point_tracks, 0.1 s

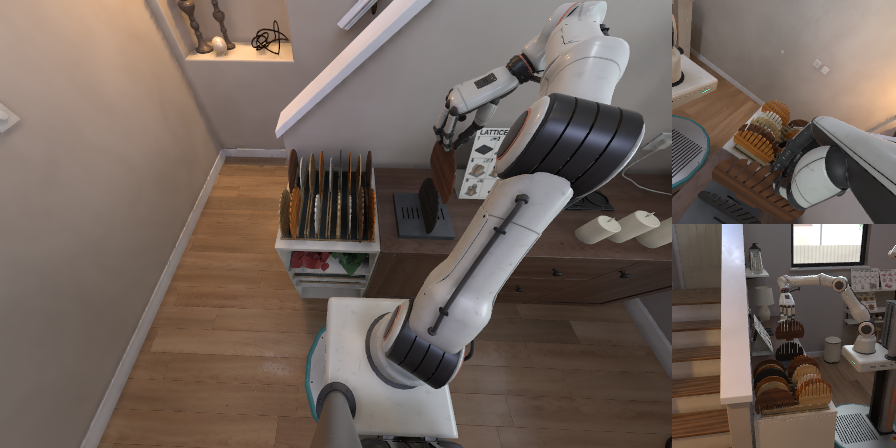R 343 -237 664, 1 54 84, -100 -2 3, 0, tips 21 55 176, 34 76 178, 9 76 178, -14 60 80, -31 59 72. Base. Camera 811, 0 -54 -84
0: (471.0, 102.7, 0.563)
1: (454.1, 142.9, 0.663)
2: (447.3, 142.8, 0.664)
3: (0.021, 0.055, 0.176)
4: (0.034, 0.076, 0.178)
5: (0.009, 0.076, 0.178)
6: (-0.014, 0.060, 0.080)
7: (-0.031, 0.059, 0.072)
base: (0.000, 0.000, 0.000)

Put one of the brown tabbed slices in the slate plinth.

0: (469.3, 106.1, 0.569)
1: (452.6, 145.4, 0.670)
2: (445.8, 145.2, 0.671)
3: (0.023, 0.066, 0.172)
4: (0.032, 0.070, 0.176)
5: (0.008, 0.071, 0.174)
6: (-0.015, 0.060, 0.080)
7: (-0.030, 0.059, 0.072)
